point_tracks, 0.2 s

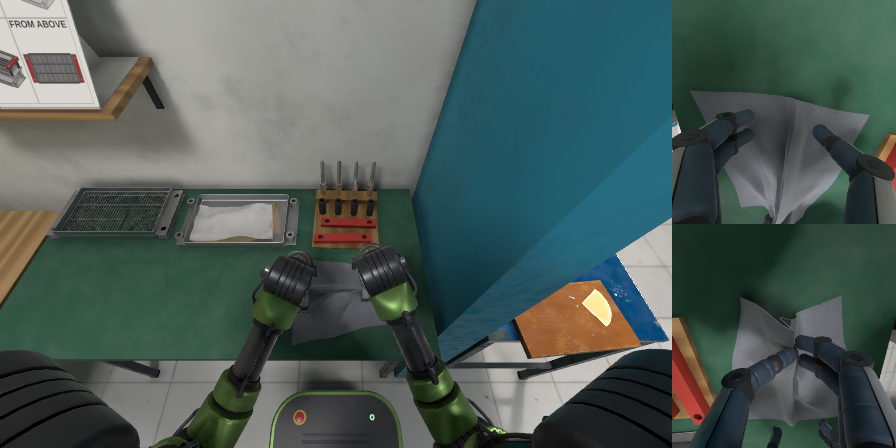R 82 158 764, 0 58 81, -1 81 -58, 0, tips 0 5 142, 12 20 146, -12 22 146. L -85 174 768, 0 58 82, 0 -82 58, 63, tips 0 40 145, 12 -40 146, -12 -40 146. Base. Head 0 55. Camera 1573, 0 -57 -82
0: (371.5, 262.3, 0.666)
1: (366.7, 280.9, 0.770)
2: (367.0, 288.2, 0.758)
3: (0.000, 0.005, 0.142)
4: (0.012, 0.020, 0.146)
5: (-0.012, 0.022, 0.146)
10: (297.3, 269.4, 0.670)
11: (303.2, 275.6, 0.792)
12: (301.0, 306.2, 0.744)
13: (0.000, 0.040, 0.145)
14: (0.012, -0.040, 0.146)
15: (-0.012, -0.040, 0.146)
base: (0.000, 0.000, 0.000)
head: (-0.001, 0.959)

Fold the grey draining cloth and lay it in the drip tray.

0: (371.5, 262.3, 0.667)
1: (366.7, 280.9, 0.770)
2: (367.0, 288.2, 0.758)
3: (0.000, 0.020, 0.132)
4: (0.012, 0.004, 0.140)
5: (-0.012, 0.008, 0.141)
10: (302.2, 270.7, 0.674)
11: (307.1, 278.1, 0.794)
12: (305.0, 306.5, 0.748)
13: (0.000, 0.037, 0.145)
14: (0.012, -0.037, 0.146)
15: (-0.012, -0.037, 0.146)
